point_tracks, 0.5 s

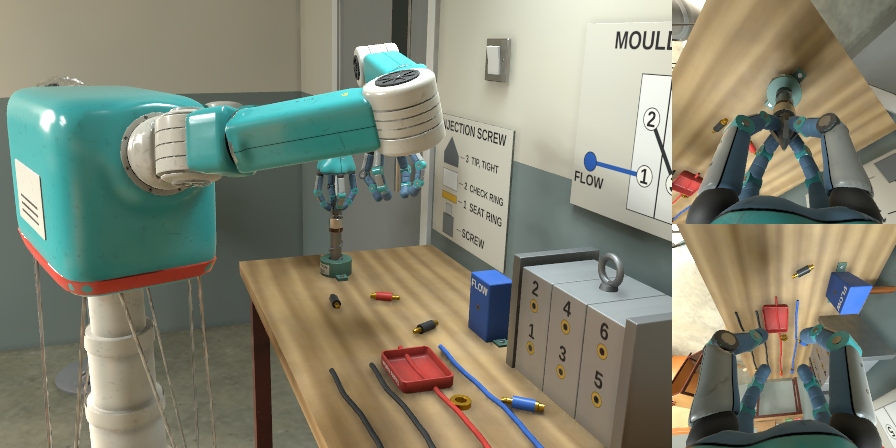R 100 -54 1125, 15 99 1, 84 -12 -52, 50, tips 0 -32 123, 32 0 123, 0 32 123, -32 0 123. L 0 -40 1491, 0 96 27, -26 -26 93, 15, tips 0 15 121, 14 0 121, 0 -14 121, -14 0 121. Base. Camera 520, 0 -96 -27
0: (384.2, 119.8, 1.124)
1: (376.2, 193.8, 1.144)
2: (413.6, 187.9, 1.107)
3: (0.000, -0.032, 0.123)
4: (0.032, 0.000, 0.123)
5: (0.000, 0.032, 0.123)
6: (-0.032, 0.000, 0.123)
10: (335.2, 151.2, 1.459)
11: (333.1, 203.1, 1.507)
12: (337.3, 206.8, 1.474)
13: (0.000, 0.015, 0.121)
14: (0.014, 0.000, 0.121)
15: (0.000, -0.014, 0.121)
16: (-0.014, 0.000, 0.121)
base: (0.000, 0.000, 0.000)

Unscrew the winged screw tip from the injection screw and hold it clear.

0: (384.3, 119.9, 1.123)
1: (376.3, 193.9, 1.143)
2: (413.5, 188.0, 1.107)
4: (0.032, 0.000, 0.124)
5: (0.000, 0.032, 0.124)
6: (-0.032, 0.000, 0.124)
10: (335.1, 150.4, 1.459)
11: (327.9, 202.1, 1.510)
12: (342.5, 206.3, 1.472)
13: (0.000, 0.024, 0.122)
14: (0.024, 0.000, 0.122)
15: (0.000, -0.024, 0.122)
16: (-0.025, 0.000, 0.123)
